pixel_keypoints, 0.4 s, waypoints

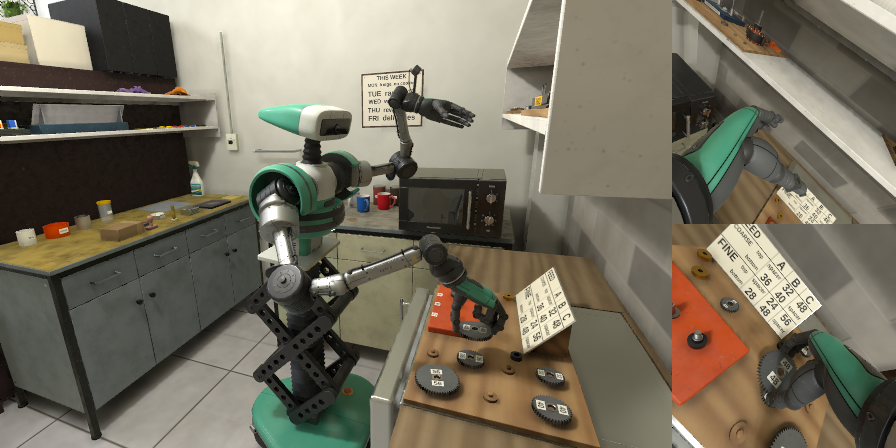R 318 236 836, 3 96 27, 100 -1 -8, 66, tips 15 6 125, 25 87 125, 7 87 125, -10 43 56, -22 41 51. L 399 -349 1182, 46 60 -65, -86 13 -49, 96, tips 15 12 123, 21 -106 124, 4 -106 125, -13 -107 122, -28 -104 102. Base. Camera 1409, -3 -96 -28

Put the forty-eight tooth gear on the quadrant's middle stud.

R626537663610597665638602651t505545490i497474497m500477495r500500500l501499501 L597318500
